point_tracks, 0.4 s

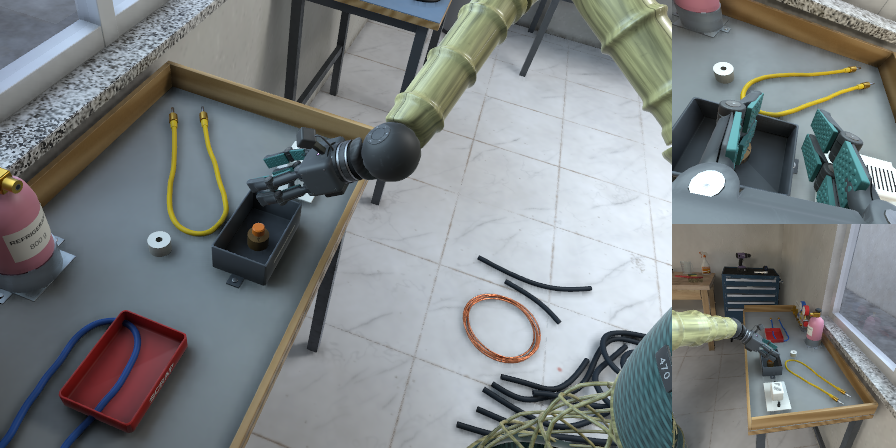R -111 -76 907, -83 13 54, 33 -67 66, 55. Camera 750, 14 -67 -73
0: (328.0, 165.1, 0.842)
1: (260.5, 192.0, 0.882)
2: (278.6, 165.0, 0.932)

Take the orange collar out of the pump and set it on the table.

0: (317.7, 191.3, 0.823)
1: (249.6, 218.3, 0.863)
2: (268.6, 189.3, 0.913)
